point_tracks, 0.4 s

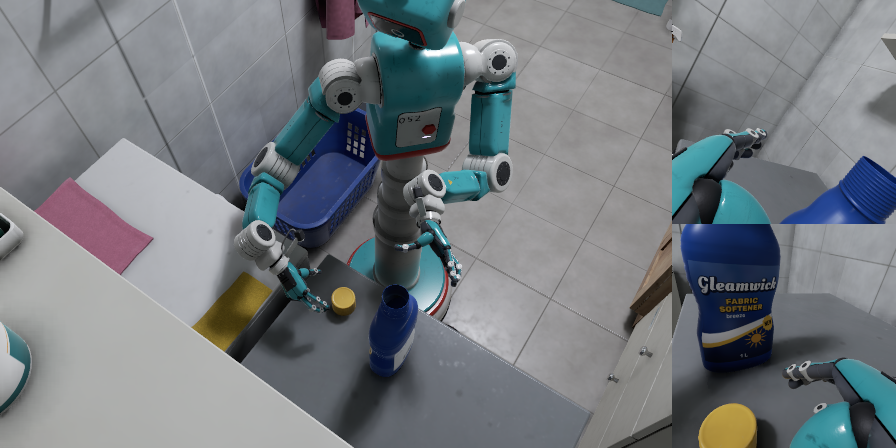R -29 128 1098, 74 25 63, 16 84 -52, 63, tips 10 -8 81, 15 70 82, 5 70 82, -6 27 44, -14 26 40. L 146 74 952, -57 73 -37, -82 -47 34, 63, tips 10 24 69, 14 -89 70, 3 -88 71, -8 -88 68, -20 -82 55. Camera 1085, -6 -52 -85
0: (270.6, 277.0, 1.023)
1: (317.2, 269.9, 1.120)
2: (323.5, 308.3, 1.076)
3: (0.010, -0.008, 0.081)
4: (0.015, 0.070, 0.082)
5: (0.005, 0.070, 0.082)
6: (-0.006, 0.027, 0.044)
7: (-0.014, 0.026, 0.040)
10: (456.1, 215.1, 0.997)
11: (400.0, 254.5, 0.966)
12: (442.7, 278.9, 0.938)
13: (0.010, 0.024, 0.069)
14: (0.014, -0.089, 0.070)
15: (0.003, -0.088, 0.071)
16: (-0.008, -0.088, 0.068)
17: (-0.020, -0.082, 0.055)

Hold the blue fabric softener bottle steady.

0: (279.6, 281.6, 1.043)
1: (324.7, 274.2, 1.140)
2: (331.2, 312.1, 1.096)
6: (-0.006, 0.027, 0.043)
10: (449.3, 232.2, 0.998)
11: (393.0, 272.1, 0.968)
12: (435.5, 297.0, 0.939)
14: (0.014, -0.089, 0.069)
17: (-0.021, -0.083, 0.055)
